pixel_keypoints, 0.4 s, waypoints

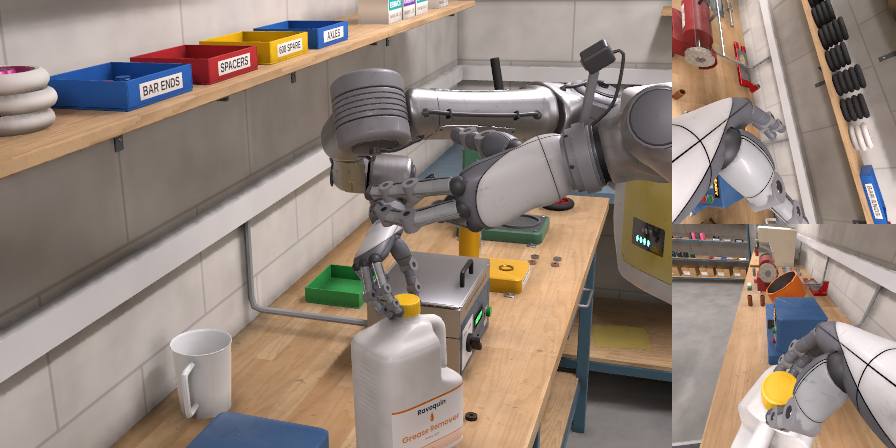R 108 129 1439, 38 92 -7, -70 24 -67, 39, tips 13 18 134, 26 73 136, 7 75 135, -11 47 60. L 86 -59 898, -62 -18 76, 68 -61 41, 104, tips 9 10 133, 26 -112 135, 6 -113 135, -11 -43 72. Camera 853, -3 -95 -31

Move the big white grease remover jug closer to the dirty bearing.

R553524478593616487583631488t501534491i497483494m499484493r500499500 L677436499623358499545465499t500500500i500500500r500500500
